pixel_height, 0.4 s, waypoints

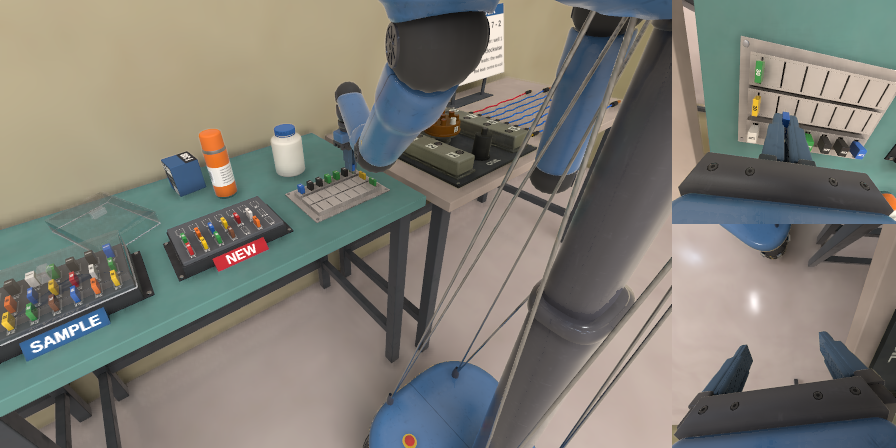R 674 567 1002, 0 100 0, -74 0 67, 94. L 17 526 1030, 0 100 0, -82 0 -57, 8. Base. Camera 614, -4 60 80, 100 6 0

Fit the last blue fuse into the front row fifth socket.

R555168048 L314174111500501500492 B500500500
